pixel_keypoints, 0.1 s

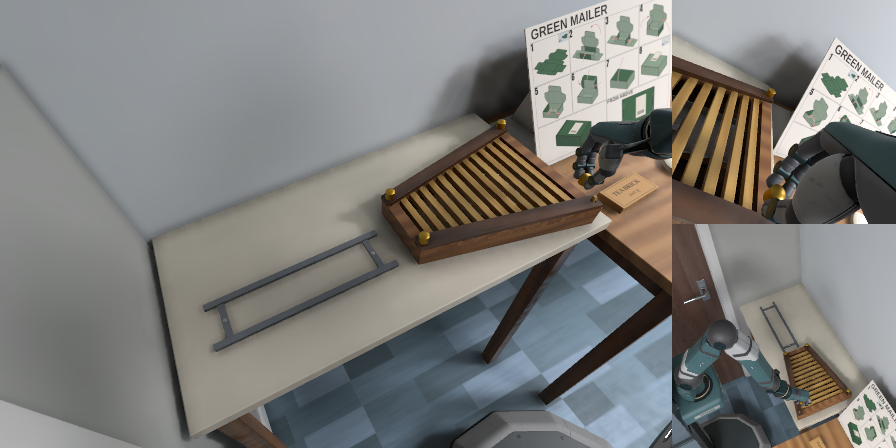R 431 -81 645, 6 63 78, 7 -78 62, 9, tips 15 34 124, 24 58 125, 6 58 125. Base. Camera 594, -9 -63 -78

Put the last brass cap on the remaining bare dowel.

R800346498765439502761428494t501511497i498493498m500495498 B500500500
